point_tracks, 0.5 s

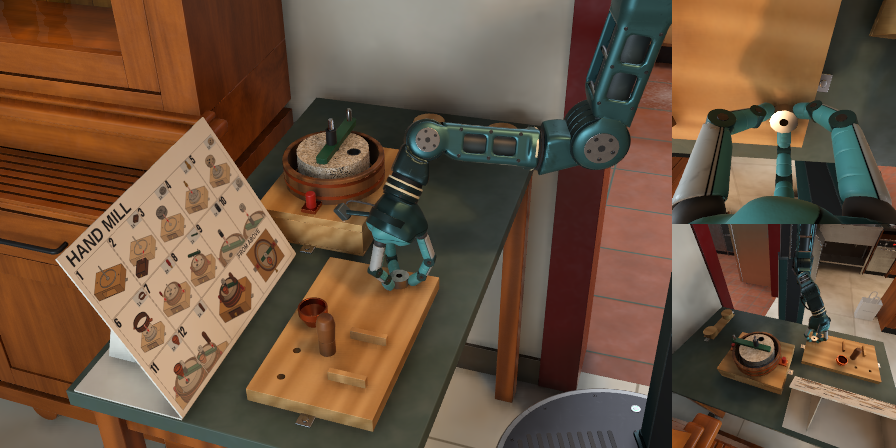R 105 87 1520, 6 82 57, 71 -44 55, 28, tips 0 -22 152, 18 11 152, -20 12 152. Base. Camera 1785, -6 -82 -57
0: (395.9, 216.2, 1.452)
1: (387.9, 281.7, 1.507)
2: (407.0, 268.5, 1.533)
3: (0.000, -0.022, 0.152)
4: (0.018, 0.011, 0.152)
5: (-0.020, 0.012, 0.152)
base: (0.000, 0.000, 0.000)

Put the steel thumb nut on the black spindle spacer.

0: (398.2, 183.0, 1.451)
1: (382.7, 246.1, 1.512)
2: (395.6, 238.8, 1.531)
3: (0.000, -0.006, 0.145)
4: (-0.001, -0.001, 0.141)
5: (-0.001, 0.000, 0.141)
